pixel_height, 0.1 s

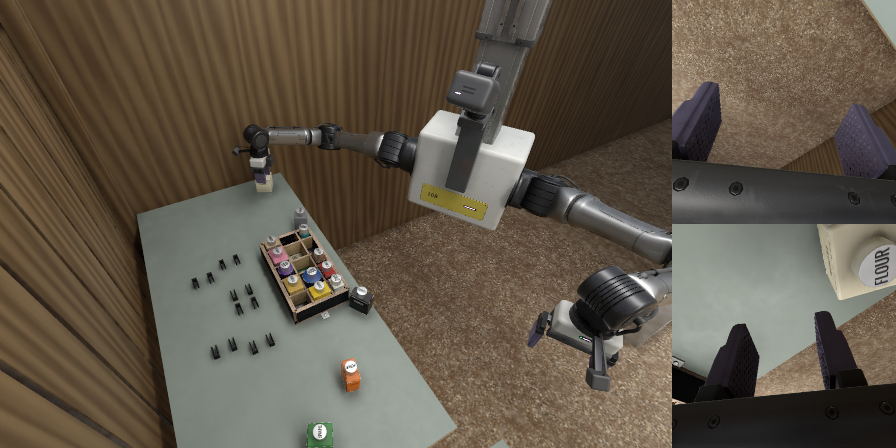R -288 833 1129, 0 100 -1, 12 1 99, 48. L 430 627 306, 0 100 0, -86 0 52, 94. Camera 961, 0 70 72, 100 0 0

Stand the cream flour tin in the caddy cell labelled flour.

R258167129501489500500 L563349334500500500500
